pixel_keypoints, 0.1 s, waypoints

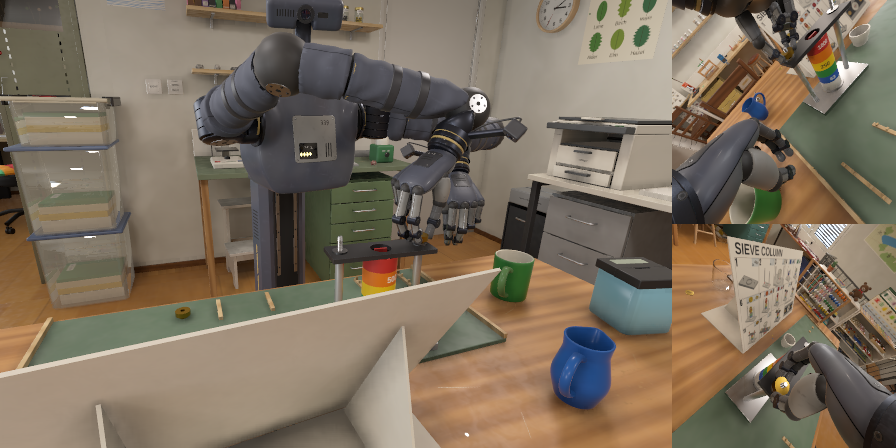R 141 15 627, -2 95 31, -81 17 -56, 21, tips 16 29 124, 24 64 125, 6 65 124, -10 43 56, -22 42 51. L 243 27 812, -2 95 31, -4 -31 95, 11, tips 15 -34 124, 24 -60 126, 6 -60 126, -10 -40 66, -21 -39 59. Base. Camera 411, 2 -95 -31

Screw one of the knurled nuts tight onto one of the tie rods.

R590404502590510492577514512t502510497i498497499m499493498r500500500l501499501 L619435501610514497613520504t500500500m500500500r500500500l500500500 B500500500
